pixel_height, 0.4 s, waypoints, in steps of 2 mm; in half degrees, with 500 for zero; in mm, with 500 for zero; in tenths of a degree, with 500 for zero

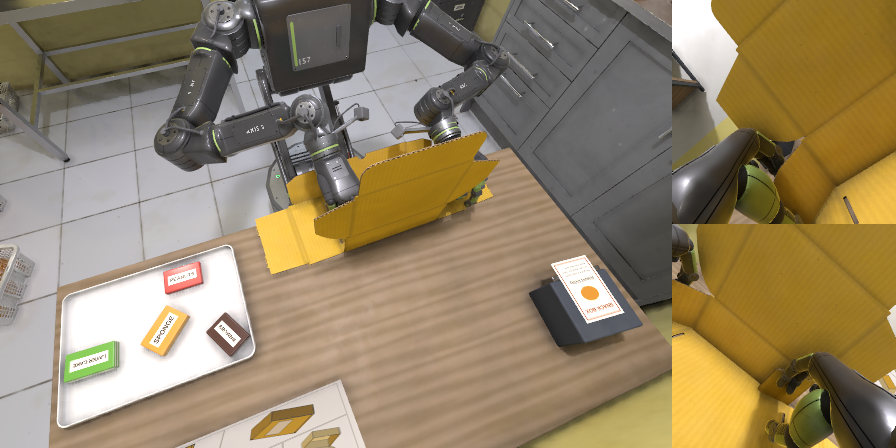R 40 574 320, 14 95 -27, 43 -30 -85, 41, tips 15 18 124, 24 74 125, 6 74 125, -10 40 67, -22 39 60. L 282 576 357, 23 79 -57, -29 61 73, 40, tips 12 10 123, 18 -35 106, 4 -55 125, -10 -40 66, -21 -39 60. Base. Camera 1447, 1 89 46, 100 -1 0

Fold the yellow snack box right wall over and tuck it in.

R332195459509513504501t500500500i499500500m500501500r500500500l500500500 L458205427498499498501t504502500i499502498m500500500r500500501l500500500 B500500500
